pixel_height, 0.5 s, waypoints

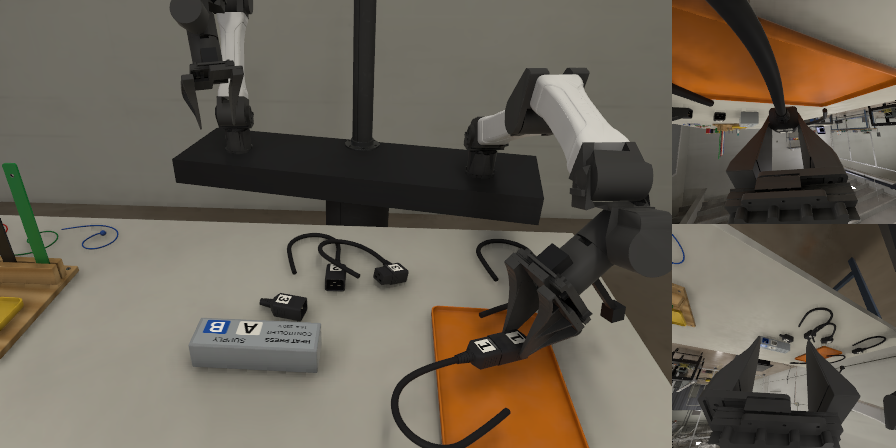R -239 324 988, 19 84 -51, 94 -1 34, 62. L 240 474 515, -73 63 -26, 36 3 -93, 34. Camera 539, 0 49 87, 100 1 0

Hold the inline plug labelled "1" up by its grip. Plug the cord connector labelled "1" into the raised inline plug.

R216120215500500500500 L515360032501500497490
